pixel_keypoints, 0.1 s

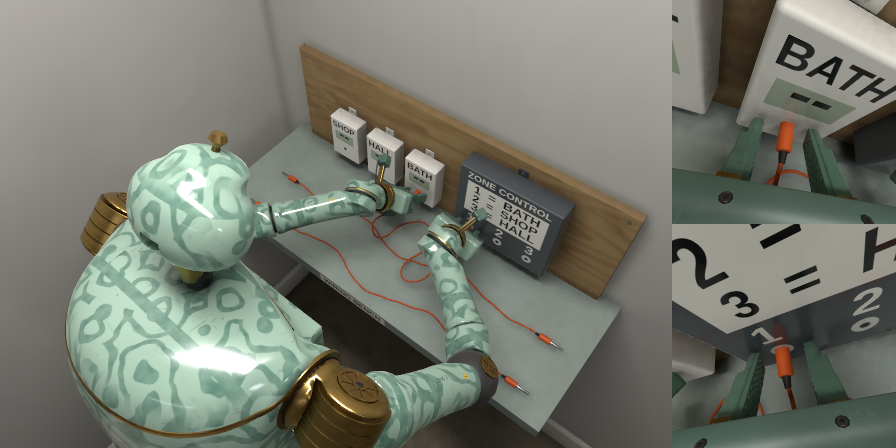R 304 11 1345, 46 -17 87, 75 61 -27, 40. L 192 -73 1421, 66 -8 74, 71 37 -59, 40. Base. Camera 2052, -8 -59 -80

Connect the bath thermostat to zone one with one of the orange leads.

R614520501617493501640518500 L547458499586461499567448499 B500500500
